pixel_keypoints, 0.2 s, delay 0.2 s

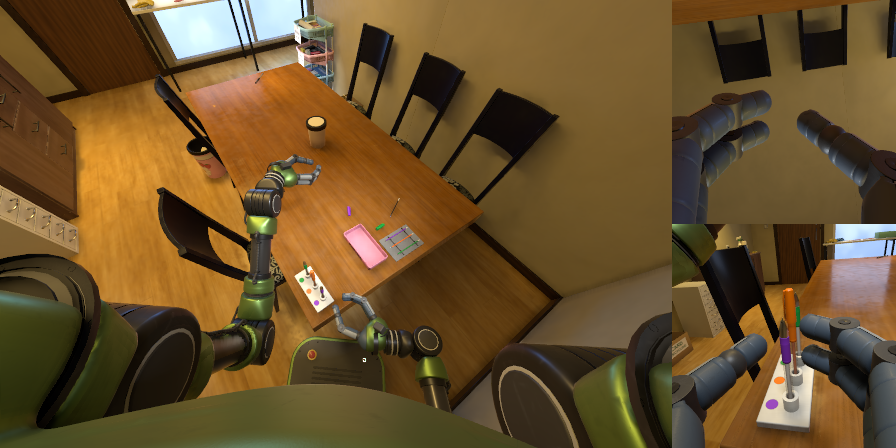R 17 228 637, -73 -57 37, 69 -61 40, 22, tips 0 -20 146, 12 19 147, -12 19 147. L -77 -190 739, 69 -36 62, -60 -77 21, 17, tips 0 18 145, 12 -17 147, -12 -17 147. Base. Camera 815, 0 -54 -84

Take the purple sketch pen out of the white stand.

R536668561499632555510613559t500500500i500500500m500500500 L449440555473420551481435549t500500500i500500499m500500499 B500500500
